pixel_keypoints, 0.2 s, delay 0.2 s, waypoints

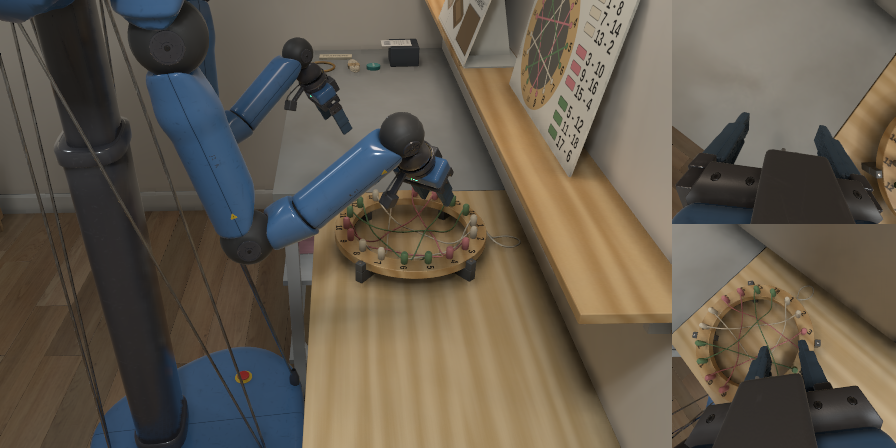R 196 -58 1267, 38 41 83, 80 30 -52, 40. L 1 -272 1704, 42 61 67, 47 48 -74, 94. Base. Camera 1578, -2 -85 -53

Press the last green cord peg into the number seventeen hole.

R577404497581443498608456498 L480293500510357500489333500 B500500500
